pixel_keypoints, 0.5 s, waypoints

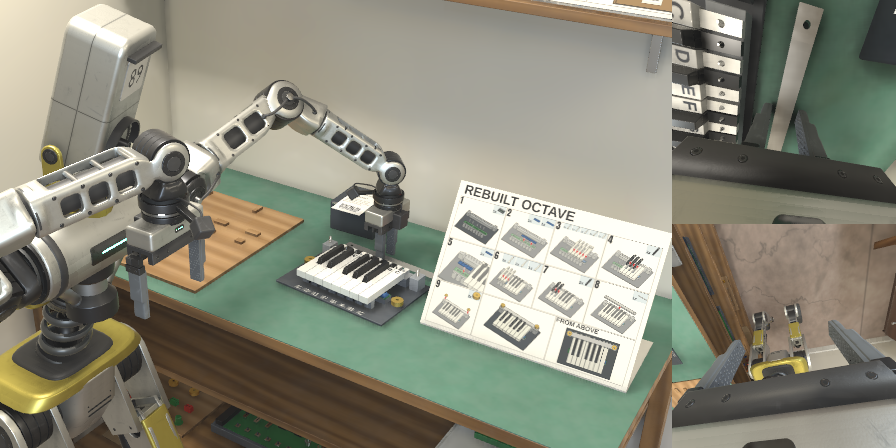R -237 95 1321, -2 89 46, -52 38 -77, 110. L 112 65 2090, -2 89 46, 61 -35 71, 32. Base. Camera 1033, 2 -89 -46

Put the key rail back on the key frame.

R329485500 L551474501554539501542551501 B499500500
